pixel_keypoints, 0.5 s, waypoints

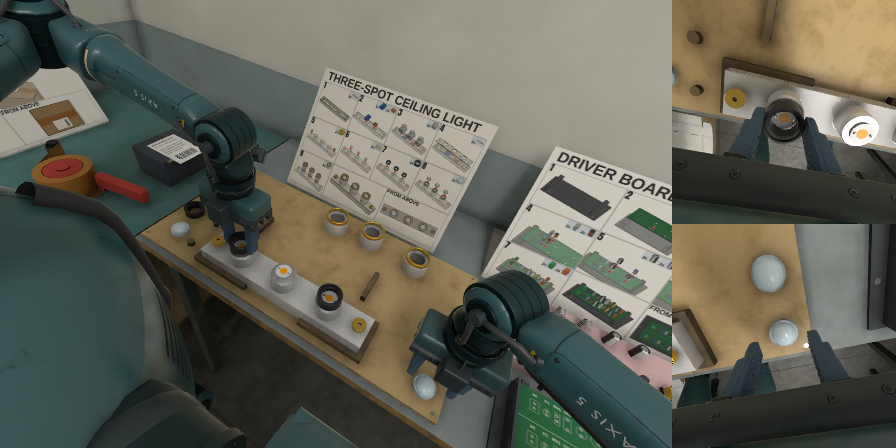R 146 230 462, -13 70 70, 86 43 -28, 51. L -172 29 557, -12 71 70, 86 43 -28, 42. Base. Camera 512, 13 -71 -70

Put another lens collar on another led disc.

L399450508416536510395518505 B500500500
